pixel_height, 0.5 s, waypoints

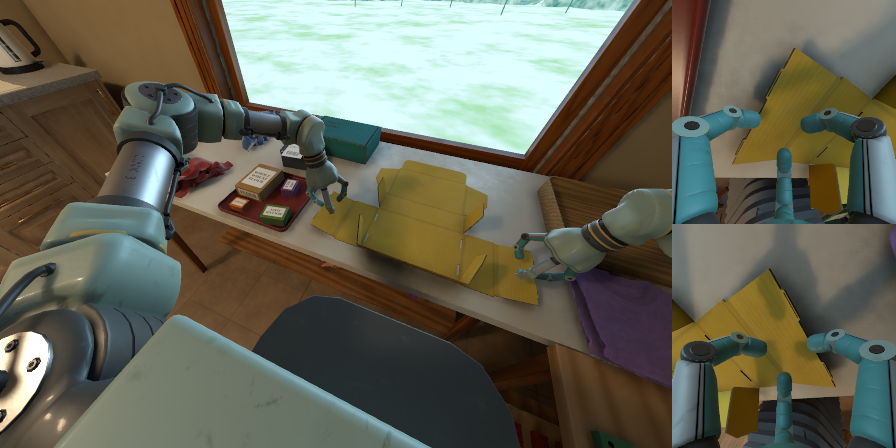R 459 489 281, -26 96 13, 6 15 -99, 47, tips 0 -29 133, 32 18 135, -24 15 132. L -13 489 504, 26 96 -12, 80 -15 58, 47, tips 0 28 133, 32 -18 136, -25 -14 133. Base. Head 23 49. Camera 521, 0 75 66, 100 0 0

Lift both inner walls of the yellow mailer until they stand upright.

R515254069505499511486t500500500i481489491m500500500 L341200068495501490487t500500500i482511490m500500500 B500500500 E500500
